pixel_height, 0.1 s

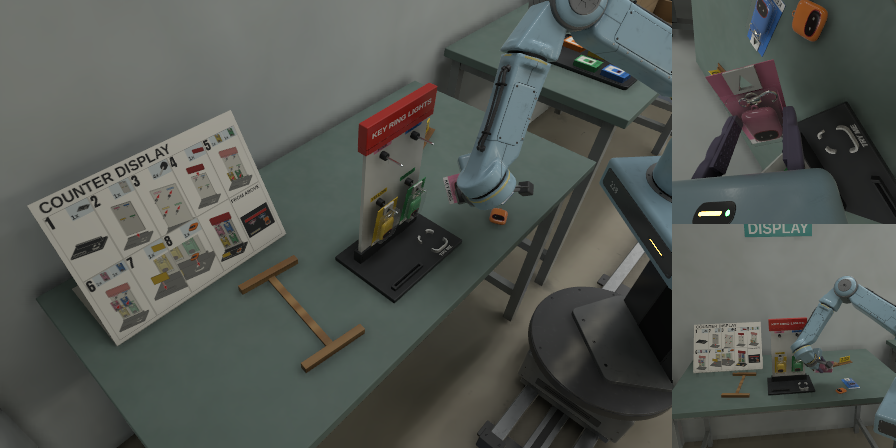R 298 735 830, 15 75 65, 23 61 -76, 50. Base. Camera 850, 0 70 71, 100 0 0

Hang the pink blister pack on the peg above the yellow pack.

R472197126512487491496 B500500500
